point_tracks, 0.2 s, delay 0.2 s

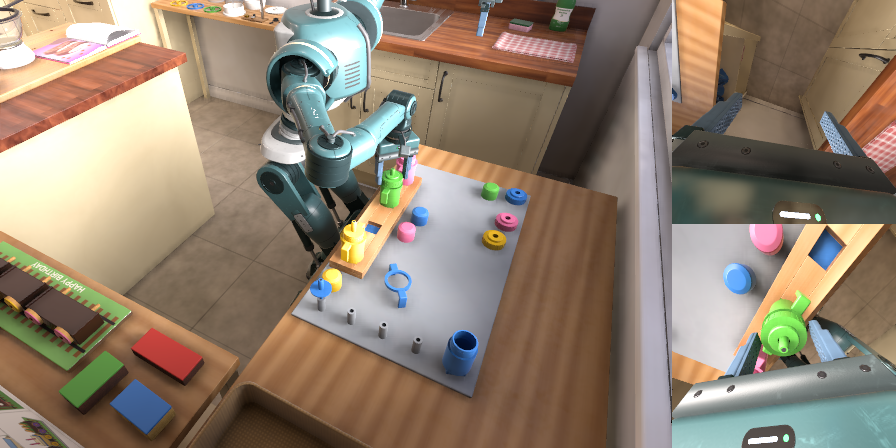R 151 -128 1127, 0 74 67, -95 22 -24, 68. L 482 -655 1379, 0 74 68, 32 -64 70, 110. Base. Camera 791, 0 -74 -68
0: (395.5, 136.7, 1.046)
1: (405.7, 172.6, 1.138)
2: (376.0, 178.7, 1.117)
10: (489.8, -15.4, 1.298)
11: (481.9, 19.4, 1.425)
12: (478.9, 31.6, 1.334)
base: (0.000, 0.000, 0.000)

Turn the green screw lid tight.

0: (395.8, 136.8, 1.047)
1: (395.1, 167.1, 1.158)
2: (386.6, 184.9, 1.097)
10: (489.7, -15.4, 1.298)
11: (481.9, 19.5, 1.425)
12: (478.9, 31.6, 1.334)
